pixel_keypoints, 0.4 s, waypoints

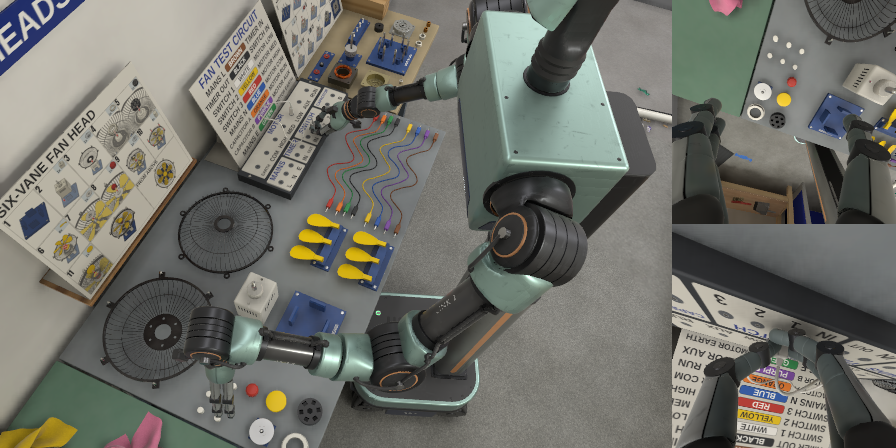R -64 -314 1600, -68 15 72, -8 96 -28, 0, tips 0 -11 143, 12 -7 141, -12 10 146. L -205 289 971, -4 51 86, 5 -86 51, 126, tips 0 75 145, 12 -74 147, -12 -74 147. Base. Camera 2070, 5 -51 -86

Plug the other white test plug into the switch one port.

R507333495483347496482355496t500497500i500502500m500502499 L384692501399664501387776501 B500500500
